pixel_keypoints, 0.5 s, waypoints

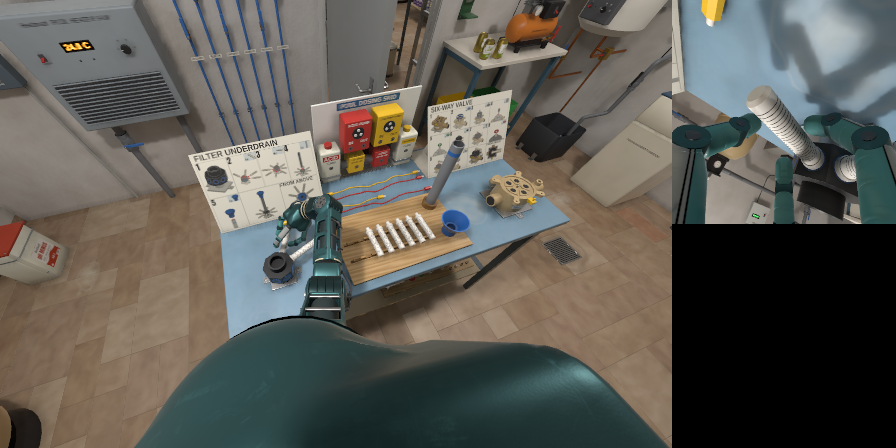R -186 56 840, -56 67 49, 49 74 -45, 48, tips 0 -34 153, 26 15 152, -29 17 153. Base. Head -26 55. Camera 1639, 0 -57 -82

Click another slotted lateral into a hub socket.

R467480487446506485453526490t500503500i501501500m502499500 B500500500 E505500
